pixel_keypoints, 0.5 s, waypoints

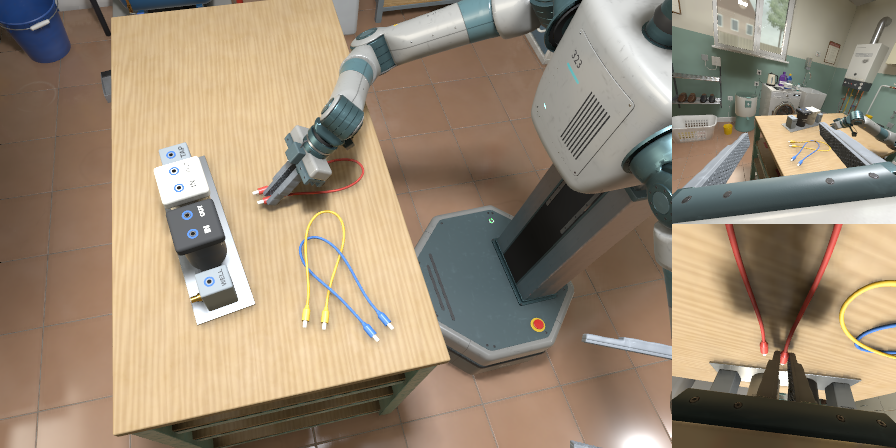R -147 -64 1109, -61 58 54, 37 81 -45, 14. L 331 223 638, -95 -15 28, 20 -97 17, 128. Base. Camera 1802, 4 -48 -88

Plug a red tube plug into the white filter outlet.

R483329425452391423452398421 L851785500755666500742838500 B500500500
